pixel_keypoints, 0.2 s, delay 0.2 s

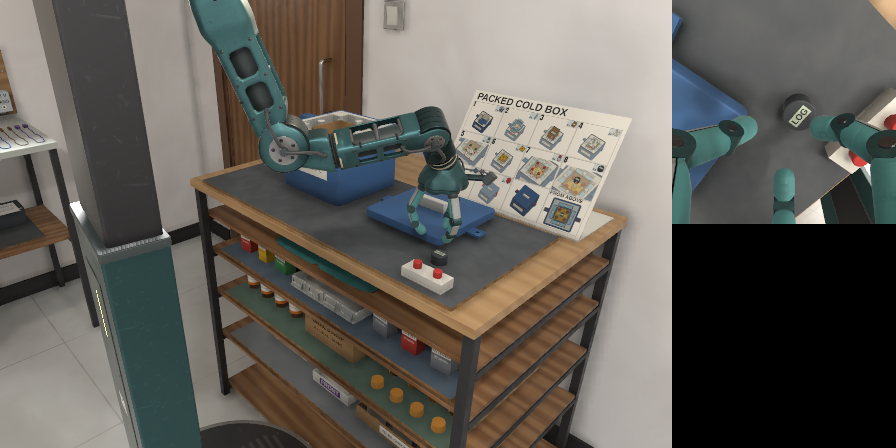R 215 10 1115, 0 89 45, -63 35 -69, 50, tips 0 -33 152, 28 16 153, -29 17 152. Base. Camera 1438, 0 -90 -44

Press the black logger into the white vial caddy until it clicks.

R609435490614506492594526488t500500501i500500500m500500500 B500500500
